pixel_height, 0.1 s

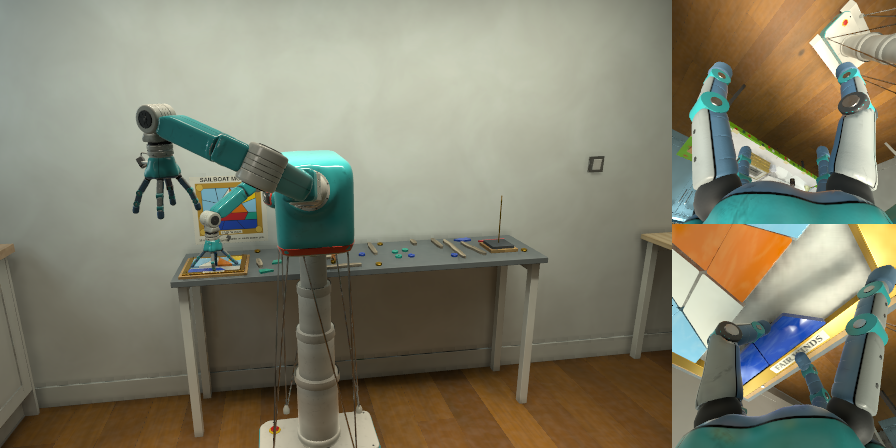R -545 705 1954, 0 100 1, 13 1 -99, 43, tips 0 -28 123, 94 0 111, 0 28 123, -94 0 110. L -420 254 1130, 0 100 0, -14 0 99, 126, tips 0 73 123, 73 0 123, 0 -73 123, -73 0 123. Base. Camera 738, -1 26 97, 100 2 0

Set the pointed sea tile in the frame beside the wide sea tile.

R215261050500510500499t500500500i503500497m500501500r498500498 L166207485 B500500500
